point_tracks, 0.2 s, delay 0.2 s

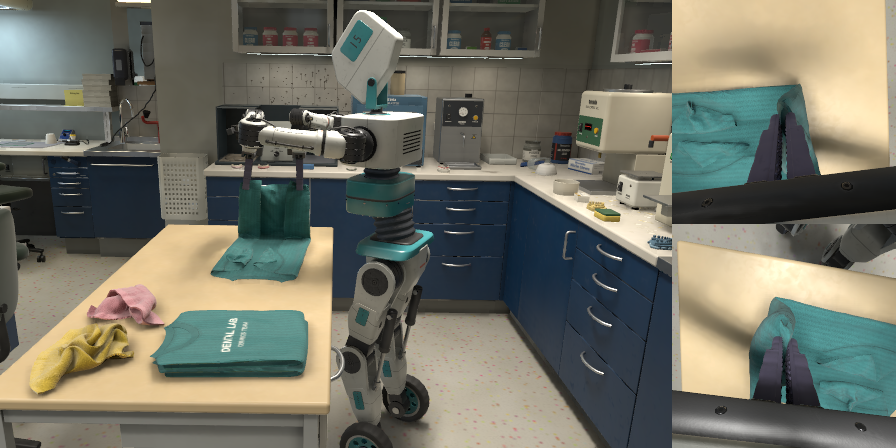R -137 -140 2091, -1 96 27, 1 27 -96, 6. L -339 -144 2095, -16 95 26, -1 -26 96, 6. Base. Camera 1442, 2 -96 -26
0: (298.6, 154.1, 2.059)
1: (299.0, 185.1, 2.103)
2: (298.7, 186.5, 2.078)
10: (249.0, 153.7, 2.064)
11: (245.8, 184.3, 2.108)
12: (244.8, 185.7, 2.082)
base: (0.000, 0.000, 0.000)

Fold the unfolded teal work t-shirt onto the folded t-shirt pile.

0: (297.8, 156.2, 2.009)
1: (298.2, 187.9, 2.053)
2: (297.8, 189.3, 2.027)
10: (246.7, 155.8, 2.014)
11: (243.6, 187.1, 2.058)
12: (242.5, 188.6, 2.032)
